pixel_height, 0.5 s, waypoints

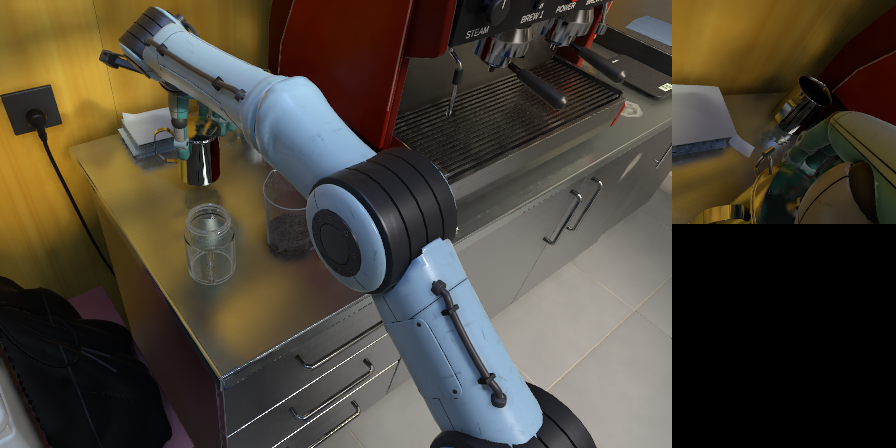R -189 571 787, -1 100 -1, 28 1 96, 73, tips 18 4 149, 26 94 149, 5 95 149, -15 89 144, -33 91 130. Camera 688, 8 70 71, 99 -12 0

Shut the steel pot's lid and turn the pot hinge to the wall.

R190146101500530499485t501522500i499485498m500492498r500500500l500501500
